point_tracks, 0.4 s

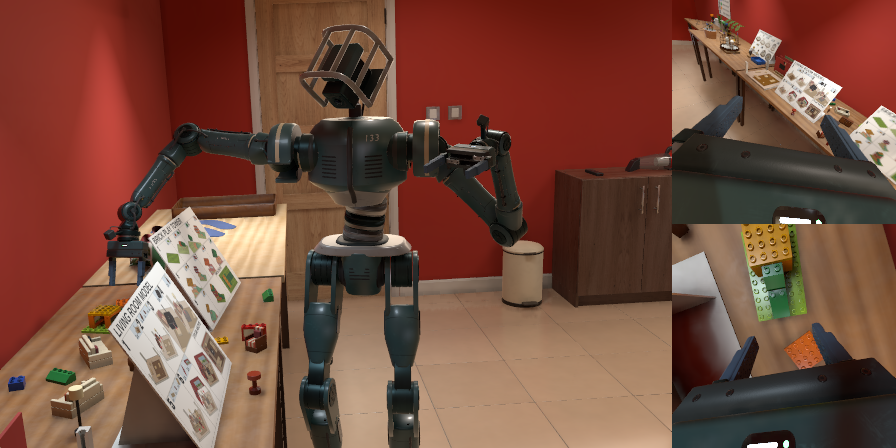R -622 172 2001, -1 99 -12, -99 0 14, 76. L 268 -127 1606, -69 39 -61, -71 -16 69, 110. Base. Camera 672, -4 -97 -22
0: (127.2, 240.8, 2.016)
1: (140.4, 281.2, 1.995)
2: (109.9, 280.9, 2.008)
10: (475.8, 152.9, 1.679)
11: (425.7, 166.8, 1.651)
12: (470.7, 172.5, 1.561)
base: (0.000, 0.000, 0.000)

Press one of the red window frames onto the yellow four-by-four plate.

0: (140.8, 231.7, 2.112)
1: (154.7, 270.0, 2.093)
2: (125.0, 270.3, 2.103)
10: (475.8, 152.9, 1.679)
11: (425.8, 166.8, 1.650)
12: (470.7, 172.5, 1.561)
